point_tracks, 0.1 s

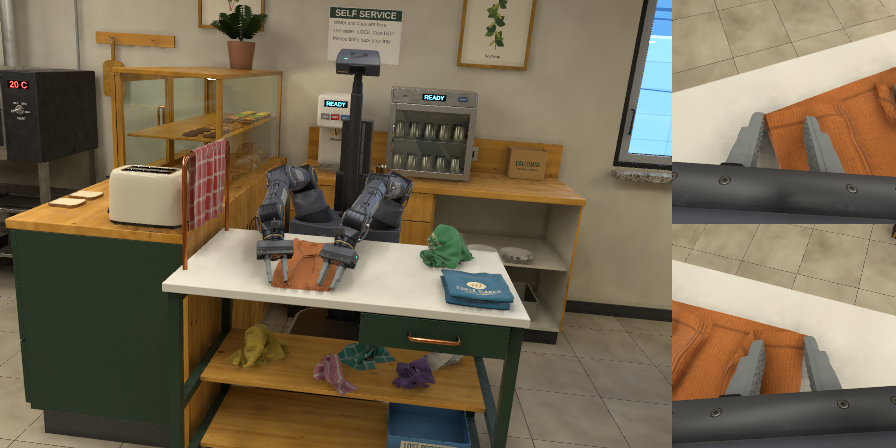R -178 167 1807, 14 89 -43, -96 2 -27, 36. L -28 181 1794, -39 85 -36, -86 -19 47, 37. Base. Camera 1452, 6 -96 -27
0: (273.1, 241.9, 1.858)
1: (285.8, 277.2, 1.814)
2: (267.7, 278.0, 1.799)
10: (341.2, 248.4, 1.837)
11: (317.9, 280.3, 1.807)
12: (334.0, 284.8, 1.780)
base: (0.000, 0.000, 0.000)

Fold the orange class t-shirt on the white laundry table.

0: (273.2, 242.7, 1.858)
1: (285.0, 278.1, 1.814)
2: (268.8, 278.8, 1.800)
10: (341.0, 250.3, 1.839)
11: (318.9, 282.6, 1.808)
12: (332.9, 286.5, 1.784)
